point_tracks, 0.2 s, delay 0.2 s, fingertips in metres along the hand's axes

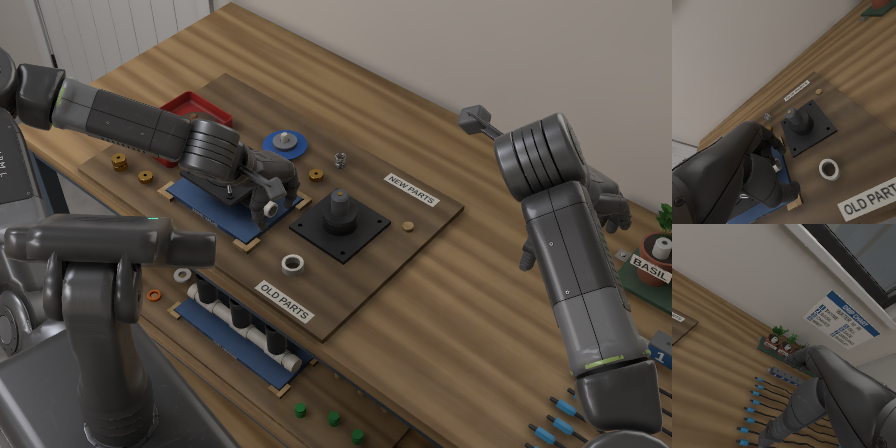R 265 15 994, 0 69 72, 77 -46 44, 96, tips 15 -12 123, 21 106 124, 4 106 125, -13 107 122, -28 104 102. L -96 -18 1334, -1 69 73, -62 57 -54, 29, tips 15 -17 125, 15 -77 125, 6 -43 75, -10 -40 66, -21 -39 60. Base. Camera 1061, 0 -69 -72
0: (581.3, 160.1, 0.907)
1: (527.1, 259.7, 0.968)
2: (591.6, 213.4, 1.019)
3 thumb: (0.015, -0.012, 0.123)
4 index: (0.021, 0.106, 0.124)
5 middle: (0.004, 0.106, 0.125)
6 ring: (-0.013, 0.107, 0.122)
7 little: (-0.028, 0.104, 0.102)
10: (270.8, 154.9, 1.247)
11: (264.2, 220.1, 1.321)
12: (284.5, 202.9, 1.347)
13 thumb: (0.015, -0.017, 0.125)
14 index: (0.015, -0.077, 0.125)
15 middle: (0.006, -0.043, 0.075)
16 ring: (-0.010, -0.040, 0.066)
17 little: (-0.021, -0.039, 0.060)
base: (0.000, 0.000, 0.000)

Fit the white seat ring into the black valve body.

0: (581.8, 160.3, 0.907)
1: (527.5, 259.9, 0.969)
2: (591.9, 213.7, 1.020)
10: (287.6, 192.2, 1.256)
11: (280.3, 255.1, 1.330)
12: (301.0, 237.8, 1.355)
14 index: (0.014, -0.078, 0.125)
15 middle: (0.006, -0.044, 0.075)
16 ring: (-0.009, -0.040, 0.066)
